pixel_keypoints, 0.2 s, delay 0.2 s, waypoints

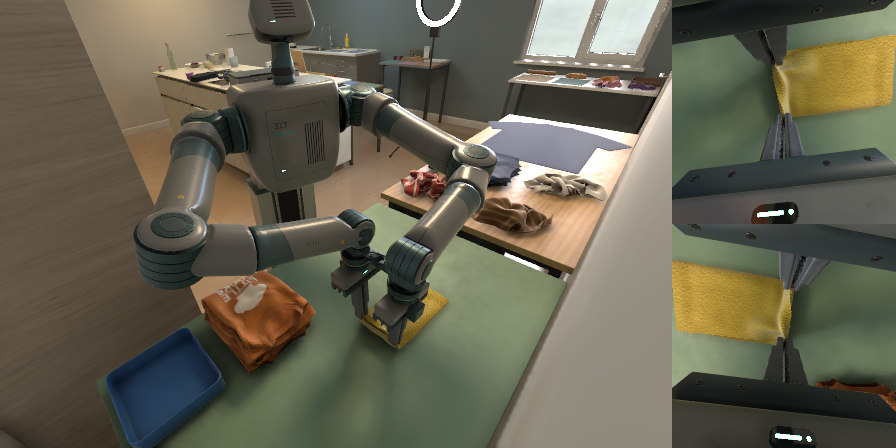R 65 226 792, 10 83 54, -73 44 -53, 5. L 139 268 729, 2 78 63, 72 -45 53, 4. Base. Camera 699, -4 -82 -57

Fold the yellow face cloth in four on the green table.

R529558503532610495528615500 L572598501566646494561652498 B500499500
